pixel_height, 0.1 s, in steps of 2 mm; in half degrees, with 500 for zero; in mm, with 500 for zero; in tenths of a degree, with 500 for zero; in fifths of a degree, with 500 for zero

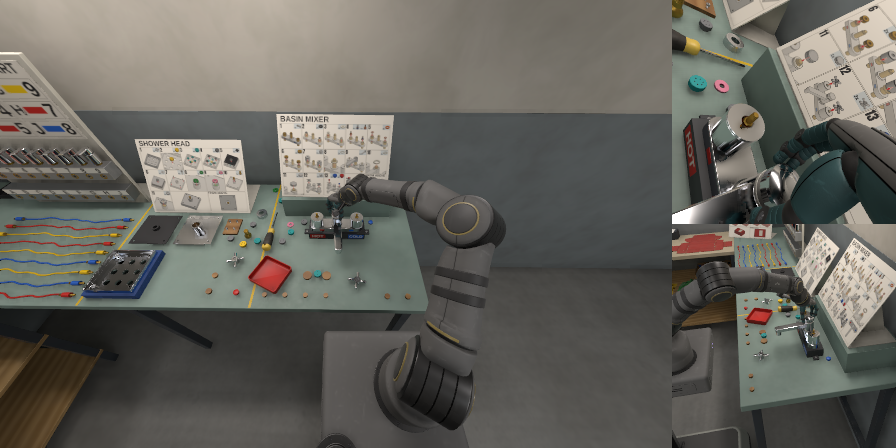R 0 609 561, 3 100 -1, -57 3 82, 43, tips 13 12 104, 20 67 106, 6 67 105. Base. Head 0 50. Camera 1527, 0 77 64, 100 0 0

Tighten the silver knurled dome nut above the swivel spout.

R336211462500430503499t500500500i500500500m500499500 B500500500
